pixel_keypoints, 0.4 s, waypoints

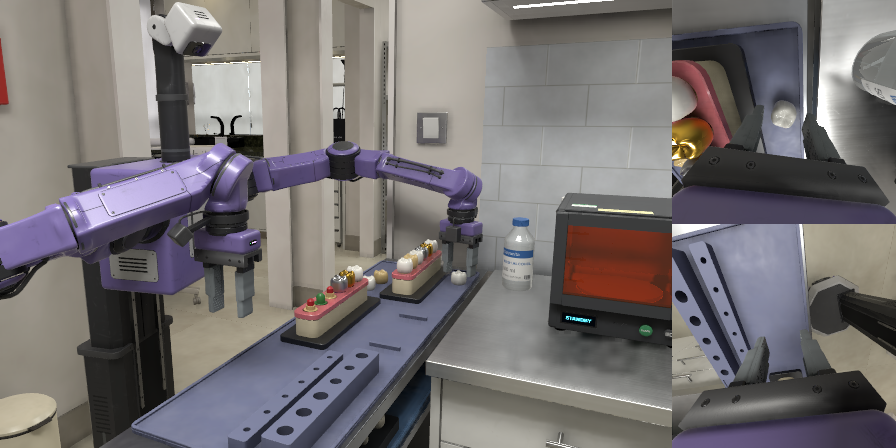R -167 129 878, 1 98 20, -89 -8 44, 45. L 308 112 1382, 1 98 21, 74 13 -66, 55. Base. Camera 445, -1 -98 -21

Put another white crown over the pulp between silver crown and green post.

R391510500 L623504502633580499609569505 B500500500
